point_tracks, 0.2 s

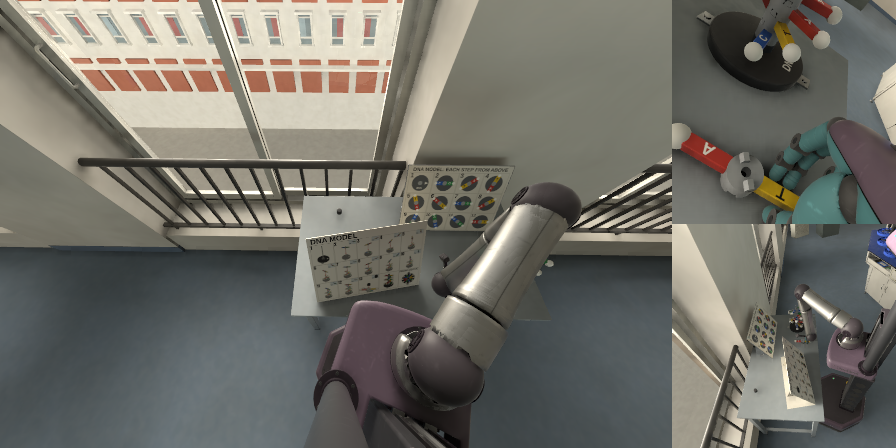R 456 275 888, 1 43 90, 100 7 -4, 21, tips 15 29 125, 24 64 125, 7 65 125, -10 41 65, -21 39 59. Base. Camera 922, 0 -51 -86
0: (465.6, 286.9, 0.779)
1: (444.7, 291.9, 0.889)
2: (455.2, 292.7, 0.887)
3: (0.015, 0.029, 0.125)
4: (0.024, 0.064, 0.125)
5: (0.007, 0.065, 0.125)
6: (-0.010, 0.041, 0.065)
7: (-0.021, 0.039, 0.059)
base: (0.000, 0.000, 0.000)

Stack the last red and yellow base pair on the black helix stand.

0: (465.5, 286.8, 0.780)
1: (445.9, 291.9, 0.888)
2: (453.8, 292.5, 0.887)
3: (0.015, 0.035, 0.125)
4: (0.024, 0.060, 0.125)
5: (0.007, 0.060, 0.125)
7: (-0.022, 0.040, 0.059)
